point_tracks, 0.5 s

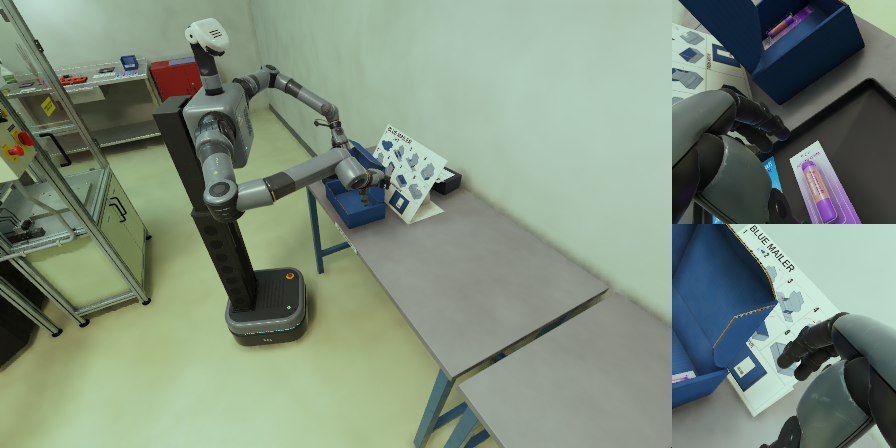R 128 -109 1073, 21 59 78, 55 -73 41, 75, tips 16 1 124, 28 92 125, 6 93 125, -17 93 121. L 15 -365 1612, 5 76 64, -46 -56 69, 87, tips 17 5 124, 28 -98 125, 6 -99 125, -17 -99 121. Base. Camera 1737, -5 -76 -64
0: (367.2, 167.0, 0.979)
1: (364.5, 201.6, 1.053)
2: (378.0, 182.9, 1.092)
3: (0.016, 0.001, 0.124)
4: (0.028, 0.092, 0.125)
5: (0.006, 0.093, 0.125)
6: (-0.017, 0.093, 0.121)
10: (337.0, 132.2, 1.535)
11: (333.3, 150.0, 1.650)
12: (342.7, 158.1, 1.575)
13: (0.017, 0.005, 0.124)
14: (0.028, -0.098, 0.125)
15: (0.006, -0.099, 0.125)
16: (-0.017, -0.099, 0.121)
base: (0.000, 0.000, 0.000)

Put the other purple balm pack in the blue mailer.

0: (367.5, 167.0, 0.980)
1: (364.8, 201.6, 1.054)
2: (378.3, 182.9, 1.093)
4: (0.027, 0.092, 0.124)
6: (-0.016, 0.093, 0.121)
10: (339.5, 145.0, 1.563)
11: (336.0, 161.5, 1.678)
12: (344.8, 170.2, 1.602)
16: (-0.018, -0.099, 0.121)
